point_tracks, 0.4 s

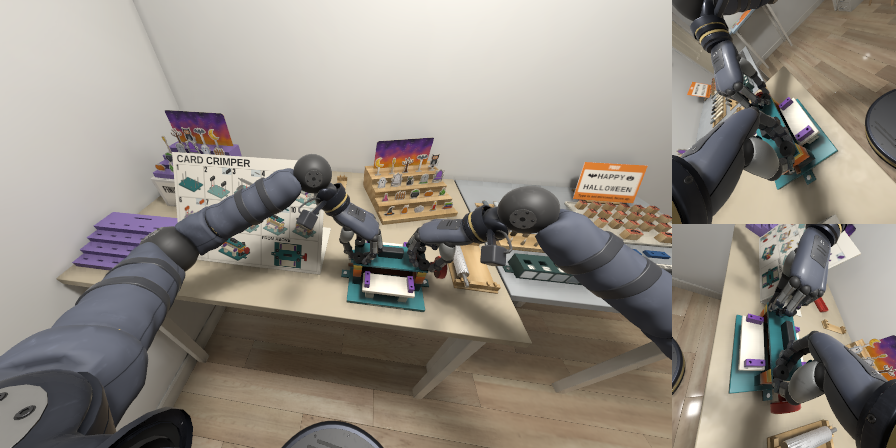R 203 91 513, 1 75 66, -80 -39 45, 17, tips 16 31 123, 24 63 124, 6 62 123, -10 40 62, -21 39 56. L 53 75 528, -1 74 67, -98 -15 15, 17, tips 13 -31 123, 23 -63 125, 6 -63 123, -10 -40 62, -21 -40 56. Base. Camera 523, 0 -74 -67
0: (439.4, 223.6, 0.433)
1: (431.8, 266.5, 0.505)
2: (415.9, 258.9, 0.521)
3: (0.016, 0.031, 0.123)
4: (0.024, 0.063, 0.124)
5: (0.006, 0.062, 0.123)
6: (-0.010, 0.040, 0.062)
7: (-0.021, 0.039, 0.056)
10: (362.0, 216.1, 0.448)
11: (349.8, 253.6, 0.531)
12: (365.4, 256.3, 0.526)
13: (0.013, -0.031, 0.123)
14: (0.023, -0.063, 0.125)
15: (0.006, -0.063, 0.123)
16: (-0.010, -0.040, 0.062)
17: (-0.021, -0.040, 0.056)
base: (0.000, 0.000, 0.000)

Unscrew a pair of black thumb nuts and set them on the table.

0: (439.5, 223.0, 0.432)
1: (427.7, 261.0, 0.515)
2: (419.1, 262.9, 0.511)
3: (0.017, 0.050, 0.117)
4: (0.022, 0.051, 0.121)
5: (0.005, 0.055, 0.121)
6: (-0.010, 0.040, 0.059)
7: (-0.021, 0.040, 0.052)
10: (362.4, 215.8, 0.448)
11: (354.5, 257.1, 0.523)
12: (361.3, 252.7, 0.533)
13: (0.018, -0.052, 0.116)
14: (0.022, -0.051, 0.121)
15: (0.006, -0.055, 0.120)
16: (-0.010, -0.040, 0.059)
17: (-0.021, -0.041, 0.053)
